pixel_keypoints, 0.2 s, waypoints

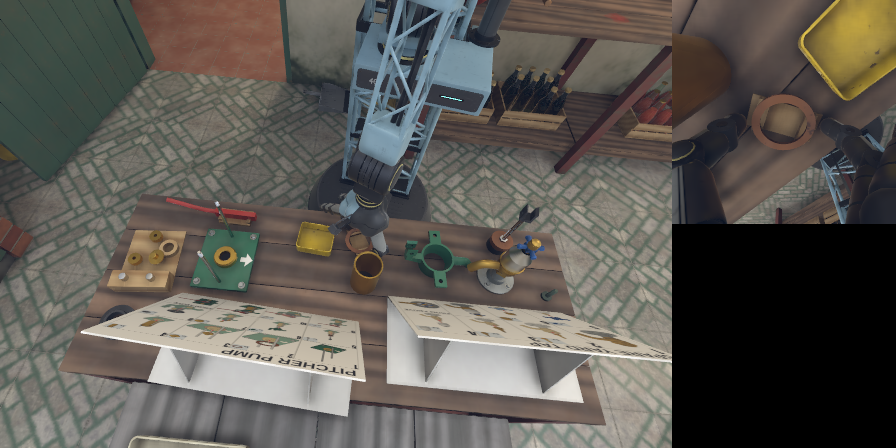R 62 37 860, -5 51 86, -56 -73 40, 87, tips 0 -56 175, 30 125 157, 0 54 178, -30 125 157. Base. Camera 780, 5 -51 -86

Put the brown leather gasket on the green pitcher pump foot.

R529483500533539505513502495t500511500i500500500m500489500r500500500 B500500500
